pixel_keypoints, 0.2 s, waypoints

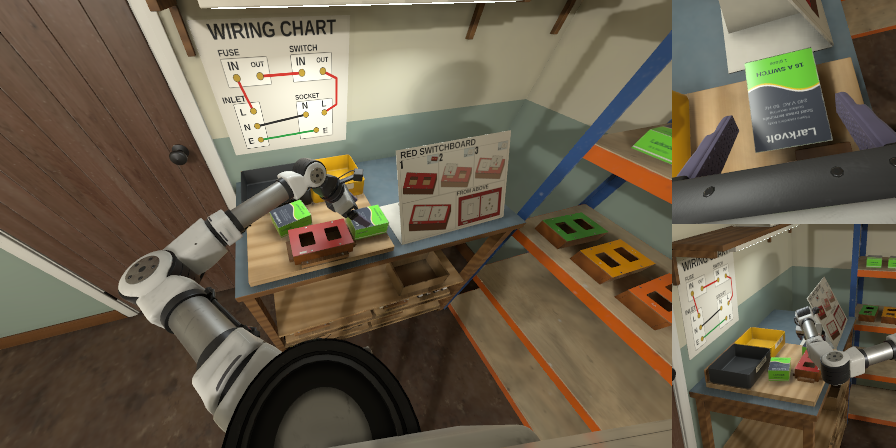R 73 -41 698, 61 37 70, 29 71 -64, 99. Base. Camera 600, 0 -67 -74

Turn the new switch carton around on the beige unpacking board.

R503461535519468529532506532 B500500500
